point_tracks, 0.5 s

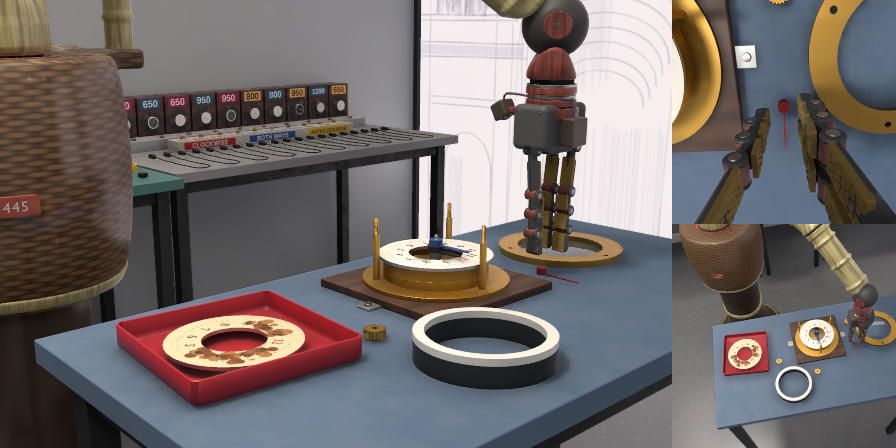R 279 17 1130, 1 97 23, 76 -16 63, 27. Camera 334, -1 -97 -23
0: (547.4, 147.1, 1.102)
1: (532.1, 238.7, 1.115)
2: (553.0, 233.0, 1.144)

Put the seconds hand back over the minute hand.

0: (546.1, 149.7, 1.102)
1: (531.4, 241.3, 1.116)
2: (552.4, 235.3, 1.145)
